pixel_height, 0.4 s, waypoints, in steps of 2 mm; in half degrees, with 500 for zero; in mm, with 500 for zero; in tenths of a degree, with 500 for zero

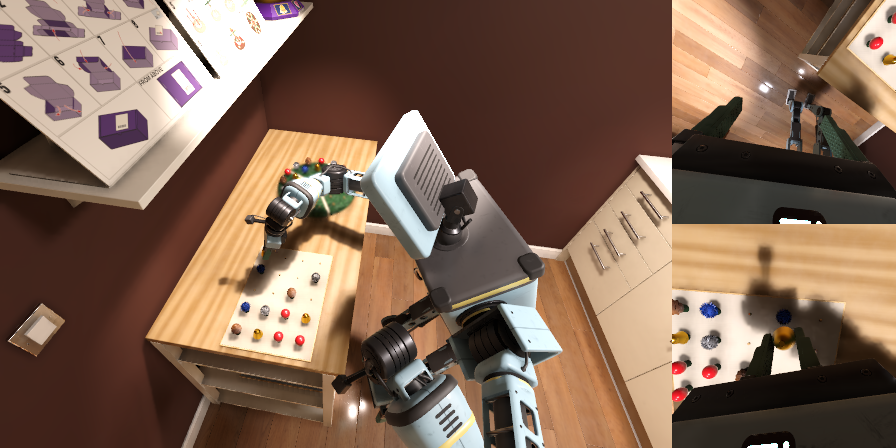R -224 888 679, -34 94 -4, -14 0 99, 30. L 101 733 201, -1 100 0, -18 0 98, 110. Base. Camera 1837, 2 73 68, 100 -3 0

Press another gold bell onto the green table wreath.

R288224474500533500470 L373386552 B500500500
